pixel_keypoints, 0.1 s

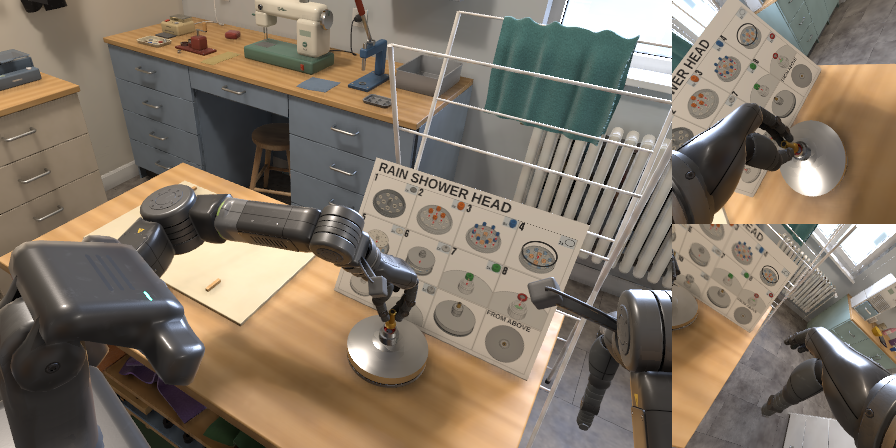R 314 193 597, -4 81 58, 55 -47 69, 96, tips 15 -12 123, 21 106 124, 4 106 125, -13 107 122, -28 104 102. L 100 160 876, -2 81 59, -92 22 -33, 6, tips 14 -35 124, 23 -57 125, 6 -57 125, -10 -42 58, -22 -41 53. Base. Camera 748, 3 -81 -58

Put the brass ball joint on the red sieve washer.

R794631500747788500764689500 L559559503549638504559633501t500495499i500502499m501502499r500500500l500500500 B500500500
